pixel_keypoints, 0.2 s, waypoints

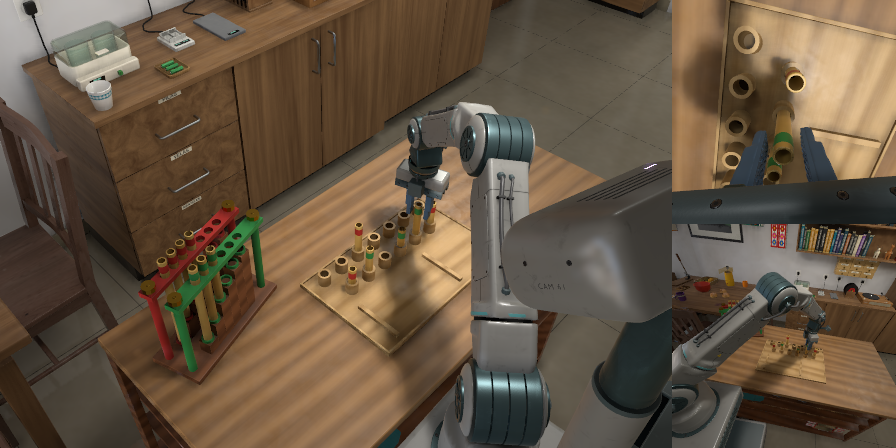R 192 -31 1494, 0 72 69, 88 33 -34, 32. Base. Camera 1119, 0 -72 -69

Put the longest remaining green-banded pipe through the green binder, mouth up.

R586420500575477497587482502 B500500500
